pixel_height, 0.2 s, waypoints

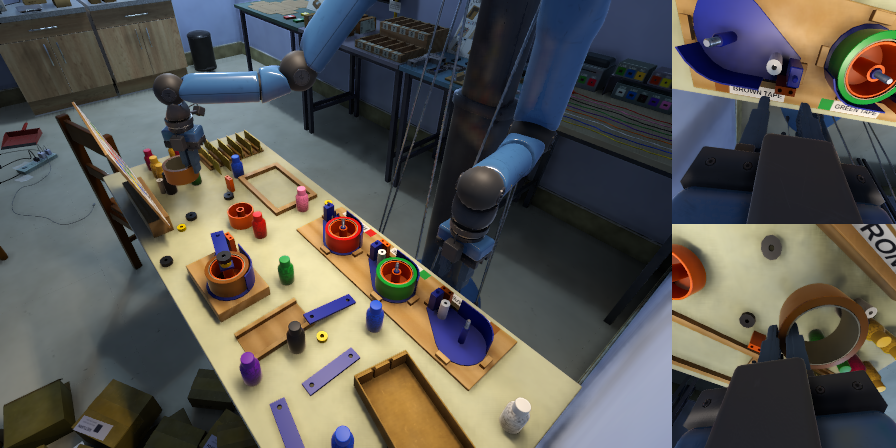R -405 584 915, 1 100 0, -99 1 12, 11. L 245 602 527, 0 100 0, -63 0 78, 35. Base. Camera 694, 0 66 75, 100 0 0

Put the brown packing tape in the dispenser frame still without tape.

R192166110500499501489 L453275091500498500500 B485547500
